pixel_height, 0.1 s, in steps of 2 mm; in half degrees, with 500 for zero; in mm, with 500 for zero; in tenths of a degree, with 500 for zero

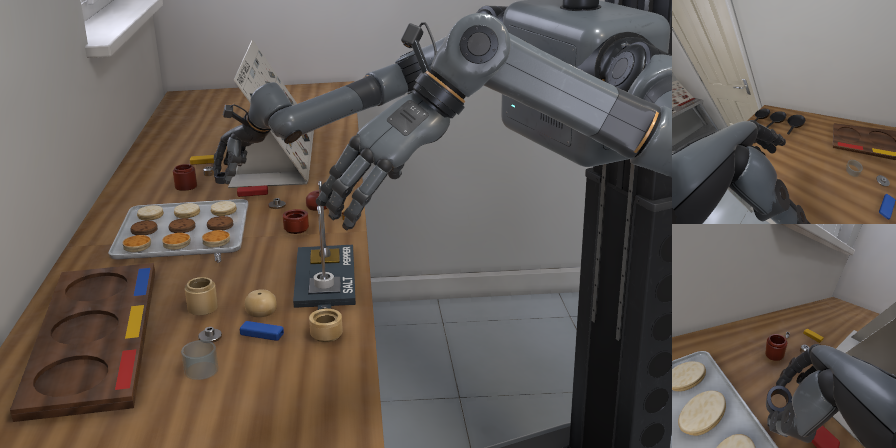R -296 697 1878, -35 91 -22, -43 6 90, 19, tips 17 21 123, 25 68 125, 6 45 64, -13 42 57. L 13 404 1021, -29 89 35, 71 -5 71, 96, tips 17 13 122, 29 -106 123, 6 -107 125, -18 -107 121. Base. Camera 1610, -2 41 91, 100 6 0

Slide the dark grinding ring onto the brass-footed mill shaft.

R228163473499481500485t502509498i499491498m500501501r500501500 L363185603t500500500r500500500 B500500500
